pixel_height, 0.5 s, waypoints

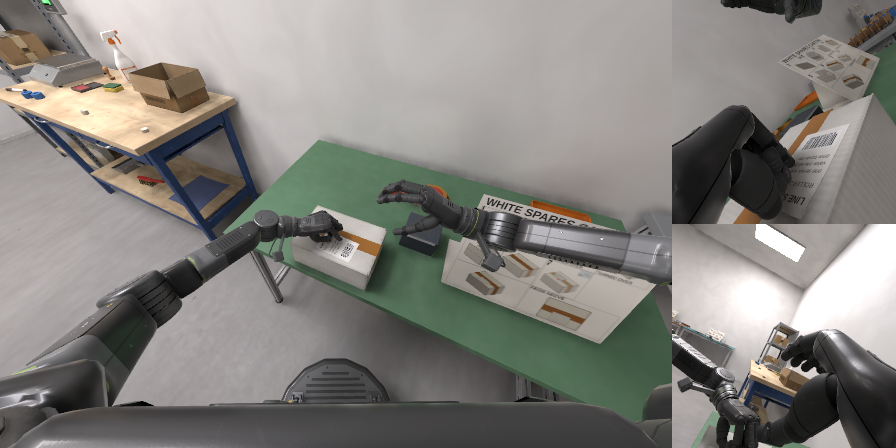R 124 378 339, -83 52 20, -46 -84 30, 80, tips 15 -1 124, 21 94 126, 4 94 126, -13 95 122, -28 95 107. L 6 573 417, 62 78 11, -77 63 -13, 0, tips 21 -44 80, 17 -50 125, 6 -44 74, -10 -40 66, -22 -39 59. Base. Head -1 50. Camera 687, 0 77 64, 100 0 0

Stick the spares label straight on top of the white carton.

R390214308500500500499t500500500i500500500m500500500r500500500l500500500 L322237110500500500500t501500500i499498500m500500500r500500500l500500500 B500500500
